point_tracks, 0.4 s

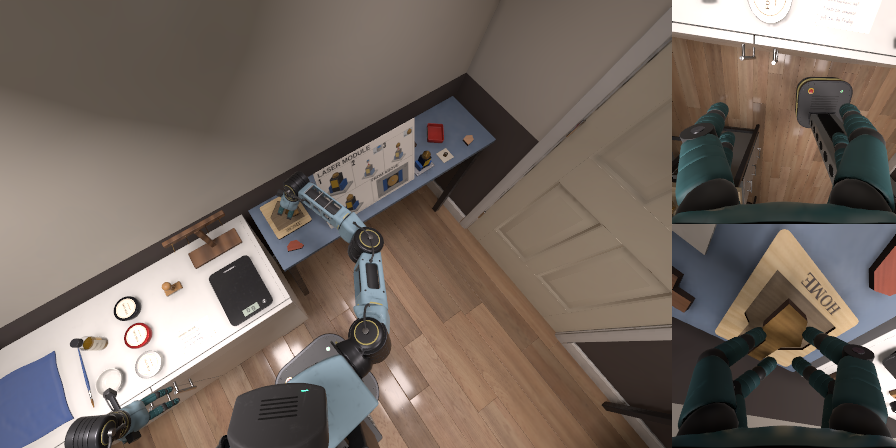R -191 -63 1244, -29 30 91, -24 90 -37, 36, tips 19 -26 131, 19 27 131, -19 17 129, -19 -16 129. L -505 515 868, 0 36 93, 77 -60 23, 112, tips 19 66 131, 19 -66 131, -19 -66 131, -19 66 131. Base. Camera 1206, 0 -36 -93
0: (290.9, 195.1, 1.135)
1: (288.1, 200.5, 1.255)
2: (283.8, 213.2, 1.234)
3: (0.019, -0.026, 0.131)
4: (0.019, 0.027, 0.131)
5: (-0.019, 0.017, 0.129)
6: (-0.019, -0.016, 0.129)
10: (121.7, 422.1, 0.756)
11: (170.8, 394.9, 0.883)
12: (127.2, 430.5, 0.852)
13: (0.019, 0.066, 0.131)
14: (0.019, -0.066, 0.131)
15: (-0.019, -0.066, 0.131)
16: (-0.019, 0.066, 0.131)
base: (0.000, 0.000, 0.000)

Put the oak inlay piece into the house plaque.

0: (290.9, 195.4, 1.158)
1: (287.3, 202.2, 1.275)
2: (284.7, 211.5, 1.260)
3: (0.019, -0.019, 0.130)
4: (0.019, 0.016, 0.129)
5: (-0.019, 0.016, 0.129)
10: (121.8, 422.4, 0.755)
11: (171.0, 395.1, 0.882)
12: (127.4, 430.8, 0.852)
